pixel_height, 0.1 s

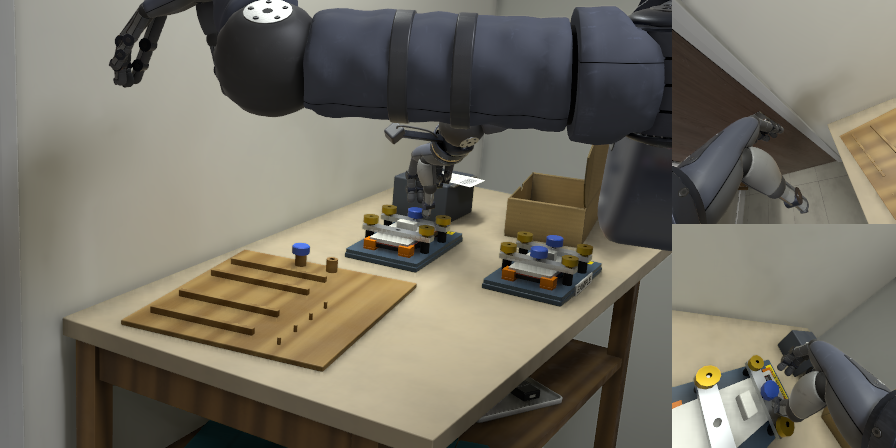R 174 508 1832, -4 98 21, -18 -21 96, 39, tips 10 20 124, 24 74 126, 7 74 126, -10 41 66, -21 39 59. L -163 221 1255, 0 100 0, 95 0 -31, 96, tips 15 12 123, 21 -106 124, 4 -106 125, -13 -107 122, -28 -104 102. Base. Camera 578, 2 29 96, 100 -6 0

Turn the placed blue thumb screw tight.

R408201071500500500501t505499501i500500500m500501500r500500500l500500500 L178079357 B500500500
